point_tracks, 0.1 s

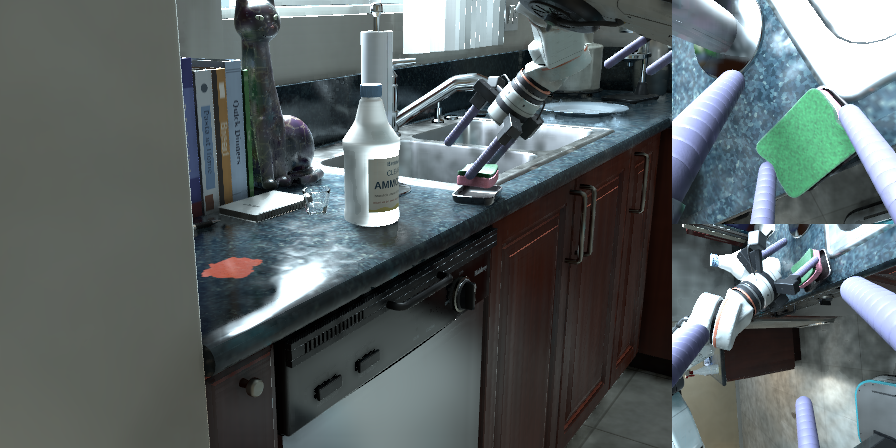R 523 -315 1353, -82 57 -10, -3 13 99, 116. L 245 -118 1361, -51 68 53, 79 13 60, 85. Camera 349, -2 -96 -28
0: (674.8, 13.7, 1.365)
1: (640.2, 34.9, 1.286)
2: (608.9, 62.3, 1.420)
10: (511.1, 108.6, 1.297)
11: (488.6, 163.6, 1.392)
12: (449.0, 153.0, 1.330)

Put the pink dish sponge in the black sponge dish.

0: (674.8, 13.8, 1.365)
1: (640.2, 35.0, 1.286)
2: (608.9, 62.3, 1.420)
10: (510.9, 108.5, 1.297)
11: (488.2, 163.4, 1.392)
12: (448.7, 152.8, 1.330)
